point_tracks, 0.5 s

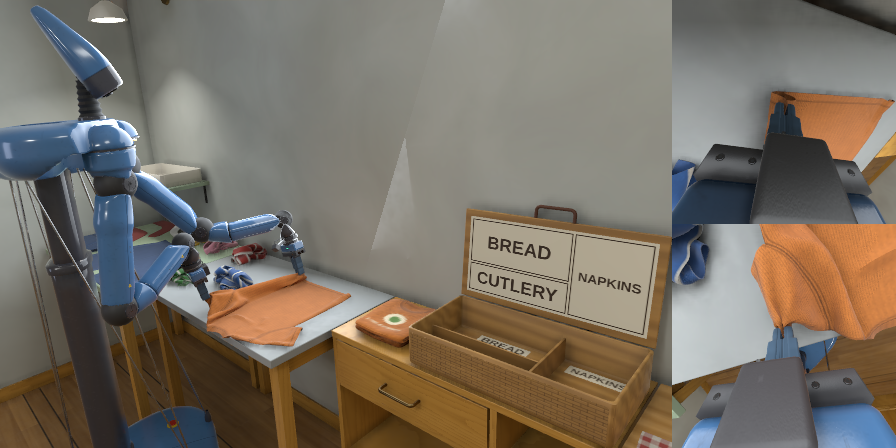R -476 259 1737, 20 86 47, 53 31 -79, 3. L -147 193 1949, 29 95 14, 65 -9 -75, 4. Base. Camera 1547, -7 -96 -27
0: (192.5, 267.4, 1.680)
1: (202.7, 293.0, 1.746)
2: (204.7, 295.8, 1.727)
10: (289.9, 242.6, 1.933)
11: (300.5, 270.3, 1.940)
12: (297.1, 270.4, 1.958)
base: (0.000, 0.000, 0.000)

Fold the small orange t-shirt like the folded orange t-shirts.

0: (193.4, 268.9, 1.724)
1: (201.0, 295.9, 1.781)
2: (201.7, 298.6, 1.762)
10: (284.9, 245.1, 1.975)
11: (295.6, 272.4, 1.971)
12: (292.8, 273.0, 1.986)
